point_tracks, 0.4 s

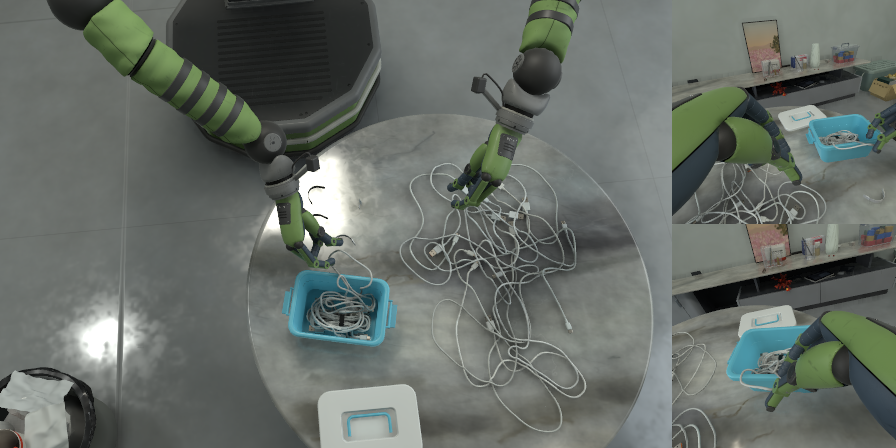R -6 49 1247, 63 44 64, -29 90 -34, 11, tips 17 23 147, 15 64 144, 6 34 82. L 219 -58 1170, -46 50 74, 1 -83 56, 8, tips 17 -25 146, 15 -63 144, 6 -34 82. Camera 1777, -3 -36 -93
0: (290.5, 220.5, 1.170)
1: (334.5, 240.7, 1.252)
2: (329.8, 255.4, 1.241)
3: (0.017, 0.023, 0.147)
4: (0.015, 0.064, 0.144)
5: (0.006, 0.034, 0.082)
10: (497.0, 153.4, 1.082)
11: (454.1, 185.3, 1.178)
12: (455.6, 197.5, 1.163)
13: (0.017, -0.025, 0.146)
14: (0.015, -0.063, 0.144)
15: (0.006, -0.034, 0.082)

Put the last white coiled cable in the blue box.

0: (295.1, 223.9, 1.179)
1: (338.5, 243.9, 1.260)
2: (334.0, 258.1, 1.250)
3: (0.015, 0.017, 0.145)
5: (0.006, 0.034, 0.083)
10: (497.0, 153.4, 1.082)
11: (454.1, 185.4, 1.178)
12: (455.6, 197.4, 1.163)
13: (0.015, -0.019, 0.145)
14: (0.015, -0.062, 0.144)
15: (0.006, -0.034, 0.083)
